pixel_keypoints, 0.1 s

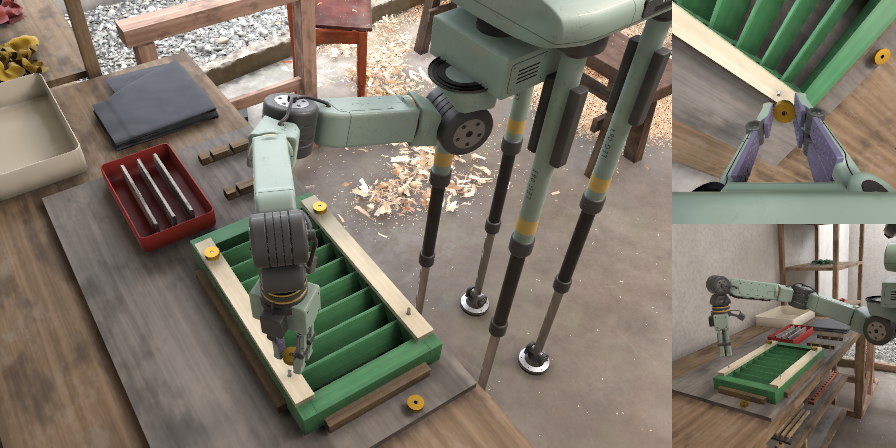R -68 193 979, 1 71 70, 92 26 -28, 25. Base. Camera 981, 0 -71 -71

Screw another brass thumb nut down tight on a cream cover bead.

R444611502443682498455688506
